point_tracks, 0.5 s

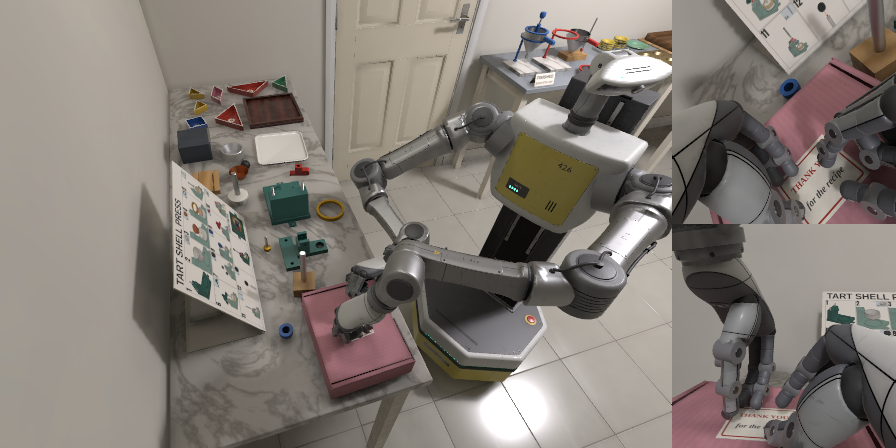R 59 206 902, -31 95 -3, -83 -29 -48, 6, tips 16 35 134, 17 67 135, 7 47 80, -11 43 71. L 50 247 866, 16 66 74, 98 -21 -1, 22, tips 15 -32 135, 26 -70 135, 7 -69 135, -11 -43 71. Base. Camera 1680, 3 -69 -73
0: (374.6, 260.8, 0.905)
1: (363.5, 308.8, 0.908)
2: (355.1, 307.0, 0.896)
3: (0.016, 0.035, 0.134)
4: (0.017, 0.067, 0.135)
5: (0.007, 0.047, 0.080)
6: (-0.011, 0.043, 0.071)
10: (350.1, 303.4, 0.777)
11: (365.3, 327.1, 0.865)
12: (347.8, 330.9, 0.866)
13: (0.015, -0.032, 0.135)
14: (0.026, -0.070, 0.135)
15: (0.007, -0.069, 0.135)
16: (-0.011, -0.043, 0.071)
base: (0.000, 0.000, 0.000)

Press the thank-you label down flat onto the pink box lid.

0: (375.1, 221.8, 0.904)
1: (369.3, 271.3, 0.915)
2: (350.3, 266.0, 0.888)
3: (0.012, 0.012, 0.134)
4: (0.016, 0.087, 0.135)
10: (351.8, 293.3, 0.776)
11: (365.5, 320.1, 0.862)
12: (347.4, 321.9, 0.865)
14: (0.025, -0.070, 0.136)
15: (0.007, -0.070, 0.135)
16: (-0.011, -0.043, 0.072)
